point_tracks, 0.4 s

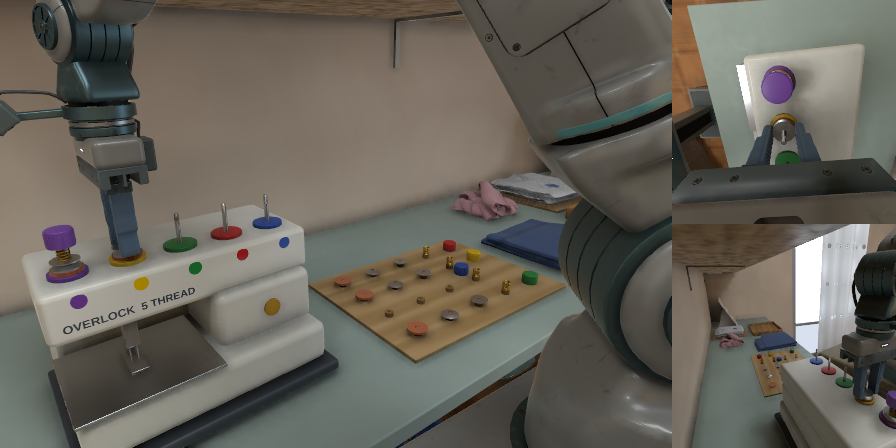R -243 18 519, 2 94 33, -61 -25 75, 29. Base. Camera 418, -2 -94 -34
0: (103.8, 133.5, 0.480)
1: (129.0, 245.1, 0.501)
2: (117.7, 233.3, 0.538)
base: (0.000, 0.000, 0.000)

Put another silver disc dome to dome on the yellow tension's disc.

0: (103.8, 133.7, 0.480)
1: (130.4, 246.7, 0.497)
2: (116.6, 232.2, 0.542)
